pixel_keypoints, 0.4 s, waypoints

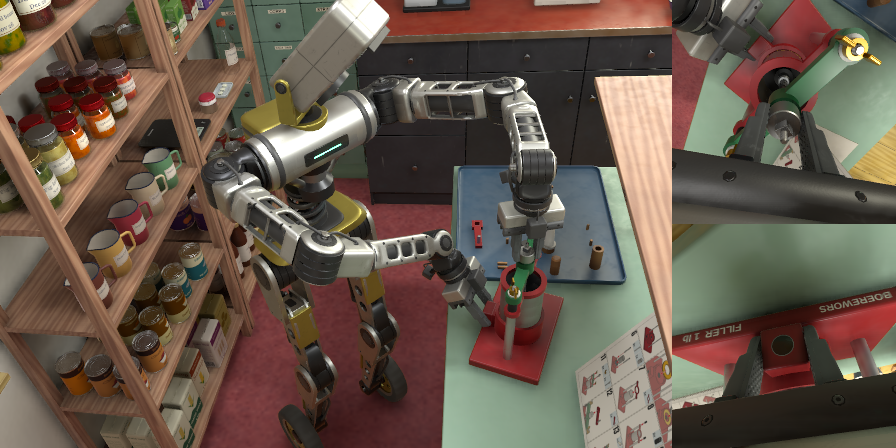R 334 197 1419, 60 74 31, 44 -63 64, 39. L 371 56 1258, 12 75 65, 99 -15 -1, 29. Base. Camera 2031, -11 -75 -65

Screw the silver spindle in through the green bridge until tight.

R620573499647643503652620497 L693471499702537500672545498
